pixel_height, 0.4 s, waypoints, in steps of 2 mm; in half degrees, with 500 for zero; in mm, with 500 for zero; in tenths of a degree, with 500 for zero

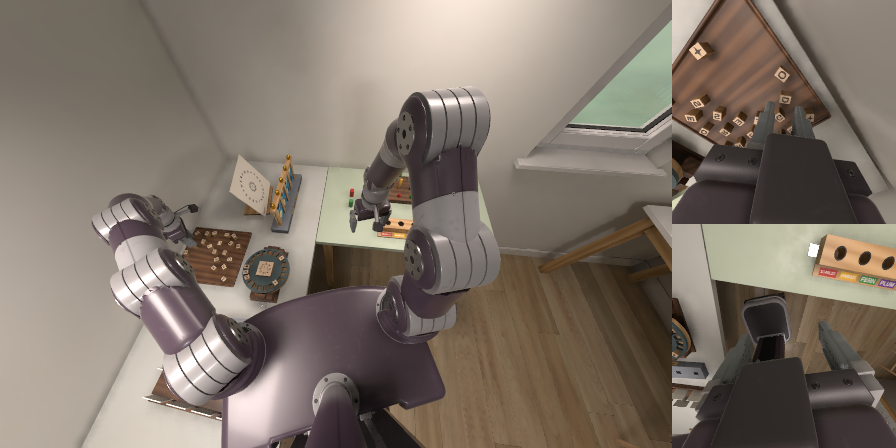R 107 641 383, 0 100 0, 97 0 23, 94. L -569 786 396, 0 100 0, -57 0 82, 27. Base. Camera 1650, 0 86 51, 100 0 0

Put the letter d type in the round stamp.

R367223504 L195243414500501500500 B500500500
